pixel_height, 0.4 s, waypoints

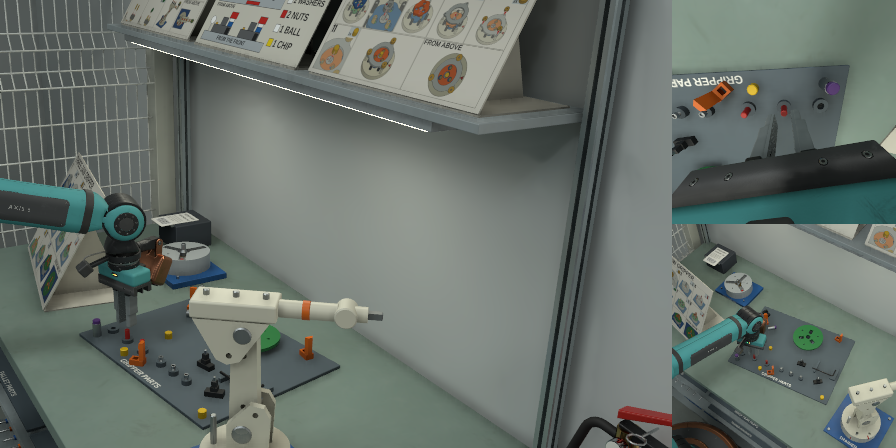R -407 734 1457, 0 100 0, -81 0 58, 21. Base. Camera 797, 1 33 94, 100 -4 0

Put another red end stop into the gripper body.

R126326043 B500500500
